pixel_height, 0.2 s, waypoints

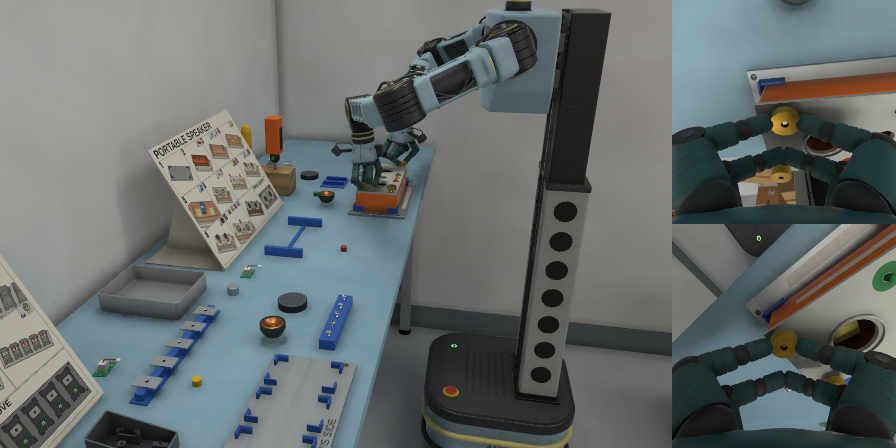R 183 534 1740, -9 99 11, -75 0 -66, 18, tips 19 -17 108, 19 17 108, -19 6 107, -19 -5 107. L 88 535 1520, 13 99 -5, 32 0 95, 18, tips 19 18 108, 19 -16 108, -19 -6 107, -19 5 107. Base. Camera 597, 0 39 92, 100 1 0

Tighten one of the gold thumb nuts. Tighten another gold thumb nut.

R399164064500577500485t500506496i500489493m500492494r500508495 L365190062500575500486t500493496i500510494m500508494r500492494 B500500500
